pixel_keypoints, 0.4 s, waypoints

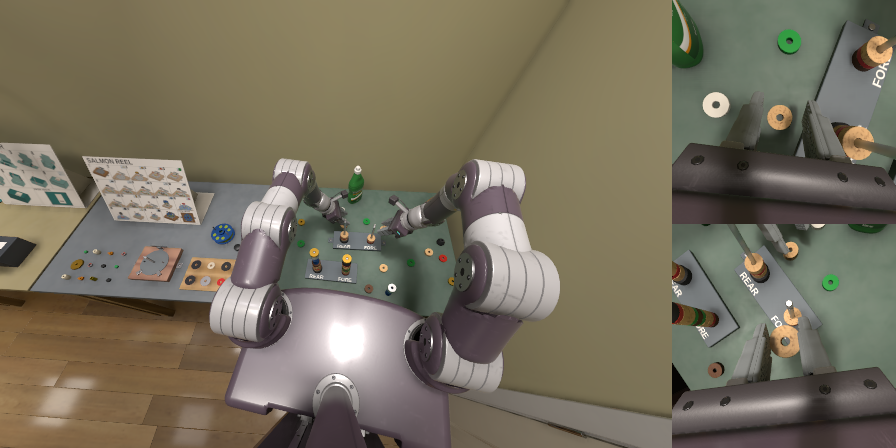R 181 16 851, -46 21 87, 50 -74 44, 32. L 41 -25 1008, 57 34 75, 17 85 -50, 44. Base. Camera 915, 0 -52 -86

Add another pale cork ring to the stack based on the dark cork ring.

R566487499541503502546491496 L492475500509499500507482500 B500500500
